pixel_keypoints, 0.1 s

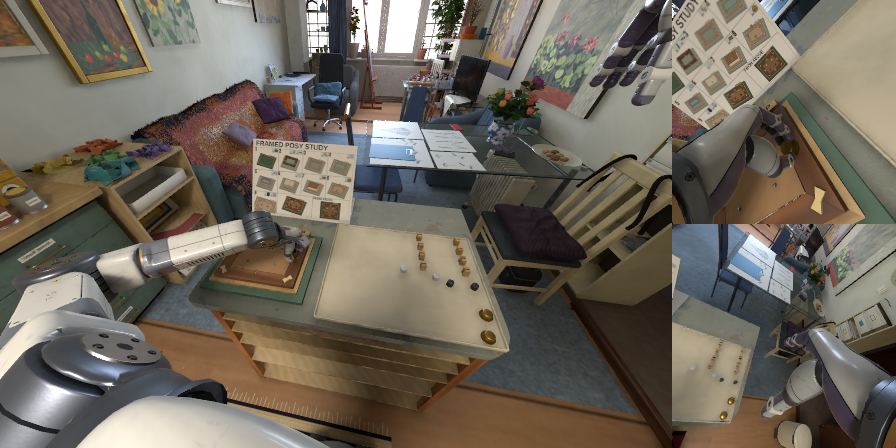R 373 -182 292, 0 75 66, 42 -60 68, 96, tips 15 -12 123, 21 106 124, 4 106 125, -13 107 122, -28 104 102. L -133 98 710, -1 76 65, -27 63 -73, 16, tips 16 -30 124, 24 -61 125, 6 -61 125, -10 -41 57, -21 -41 52. Base. Head 25 41. Camera 599, 0 -75 -66

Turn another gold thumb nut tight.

R875107501 L453503500455548510460542491t500489497i499506498m500507498r499499499l500500499 B500500500
